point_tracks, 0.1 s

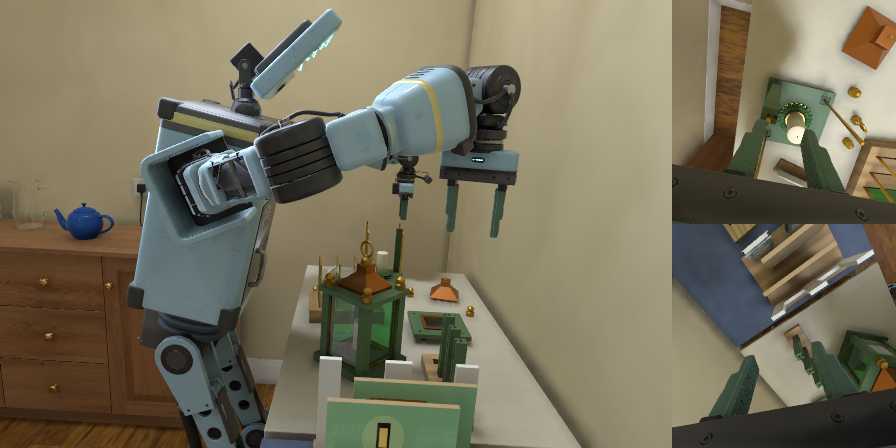R 216 3 776, -4 97 23, -92 -13 36, 56. L 242 -32 1779, -5 97 24, -3 24 -97, 38. Base. Camera 622, 5 -97 -24
0: (480.0, 148.8, 0.748)
1: (496.6, 228.4, 0.762)
2: (447.2, 222.1, 0.790)
10: (404.6, 181.4, 1.750)
11: (402.6, 215.9, 1.751)
12: (401.0, 212.3, 1.807)
base: (0.000, 0.000, 0.000)

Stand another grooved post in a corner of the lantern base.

0: (480.3, 149.7, 0.748)
1: (496.9, 229.3, 0.762)
2: (447.5, 223.0, 0.790)
10: (409.1, 180.9, 1.704)
11: (407.1, 216.5, 1.704)
12: (405.2, 212.6, 1.763)
